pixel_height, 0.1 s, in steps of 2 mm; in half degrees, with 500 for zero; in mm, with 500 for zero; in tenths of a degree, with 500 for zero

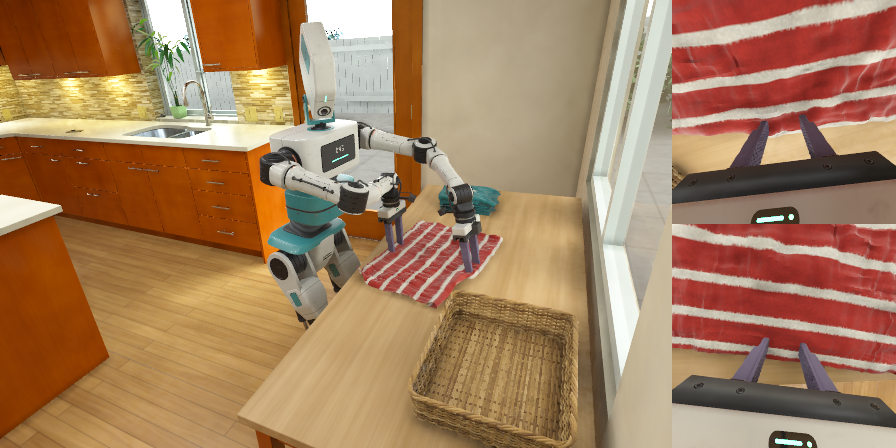R 174 761 1409, 8 99 -6, -61 0 -80, 55. L 412 761 1227, 16 98 -13, 61 0 79, 56. Base. Camera 1558, -3 42 91, 100 8 0

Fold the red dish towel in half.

R395244398 L472265398 B500500500
